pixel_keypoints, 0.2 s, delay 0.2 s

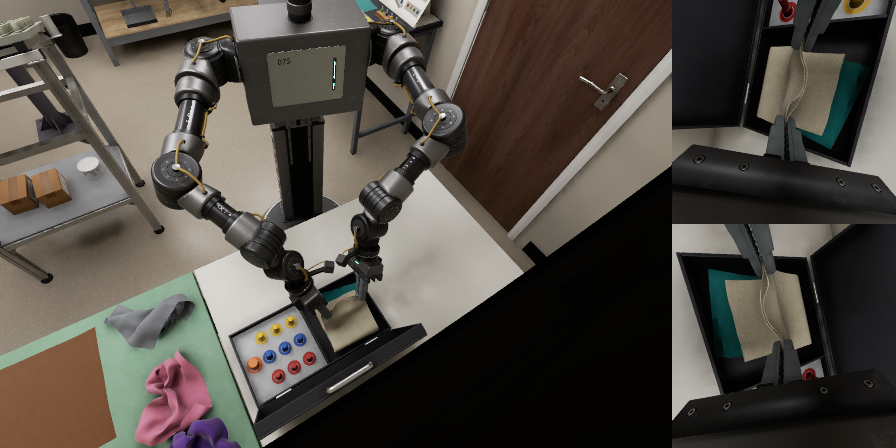R -27 238 926, 46 68 57, 44 38 -81, 3. L 69 196 960, -8 92 39, -45 -38 81, 3. Base. Camera 1835, 5 -54 -84

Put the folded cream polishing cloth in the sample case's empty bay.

R463587524485624516487628524 L524543523519597516522602523 B500500500
